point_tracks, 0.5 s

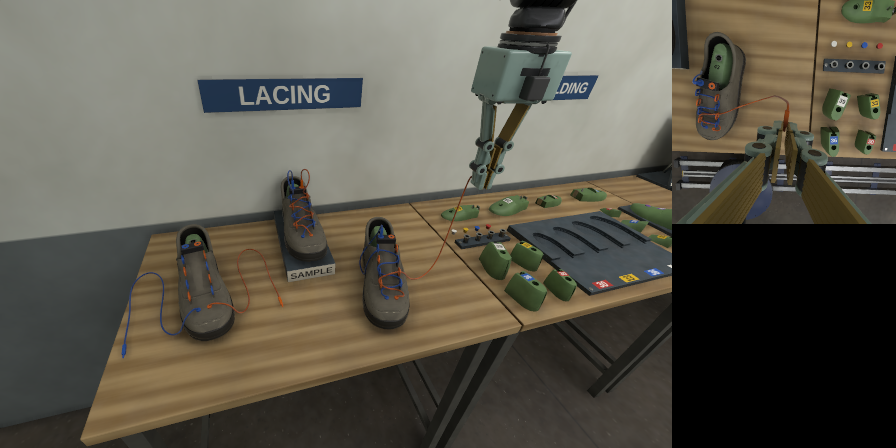R 316 -101 655, -3 83 56, 98 -8 17, 5. Camera 585, 3 -82 -56
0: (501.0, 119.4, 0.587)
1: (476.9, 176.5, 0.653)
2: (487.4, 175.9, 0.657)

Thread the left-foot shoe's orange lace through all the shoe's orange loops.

0: (469.0, 205.6, 0.644)
1: (450.2, 248.9, 0.714)
2: (459.1, 250.2, 0.711)
